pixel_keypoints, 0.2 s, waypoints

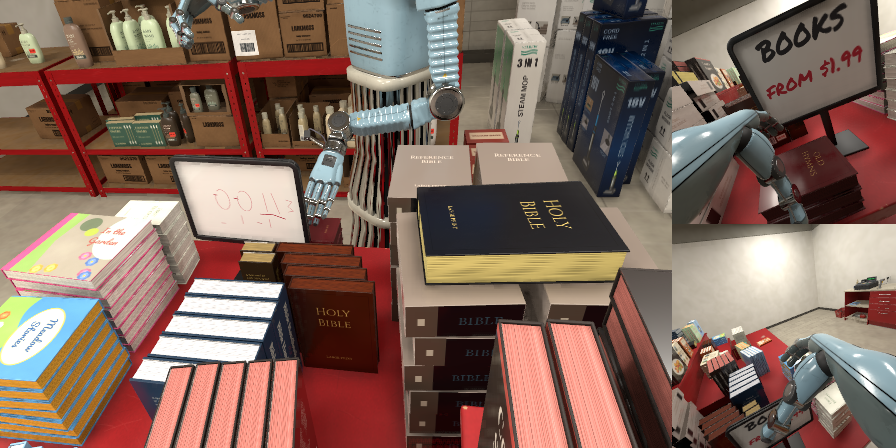R -277 -448 1035, 62 78 -11, -72 51 -46, 108, tips 16 23 126, 25 155 127, 7 155 127, -11 156 122, -28 156 103. L -66 -45 1248, -21 82 53, 17 -51 84, 108, tips 16 -10 119, 25 -170 118, 7 -170 117, -12 -171 113, -28 -167 91. Camera 1597, -9 -81 -58

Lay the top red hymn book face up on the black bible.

R348150500 L483416500480458500470491500t500501499i500500500r500500500l500500500
